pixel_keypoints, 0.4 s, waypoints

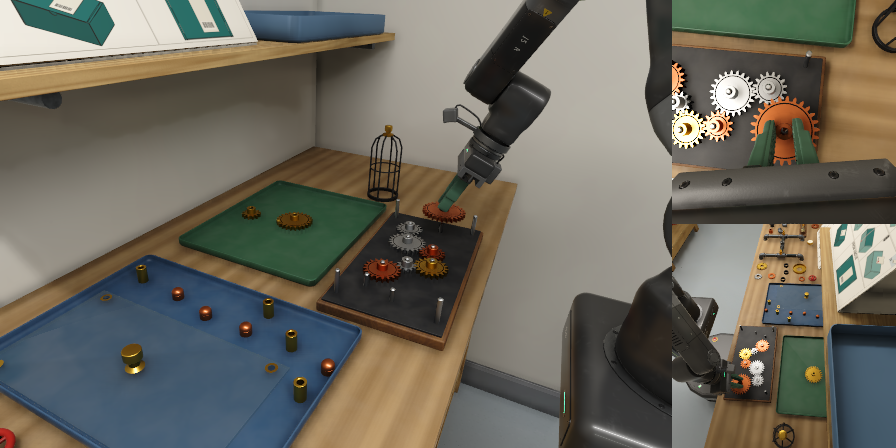R 214 -43 849, -44 74 50, 25 -43 87, 19. Camera 428, 4 -89 -45

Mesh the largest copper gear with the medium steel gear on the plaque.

R642413518605489526605483507
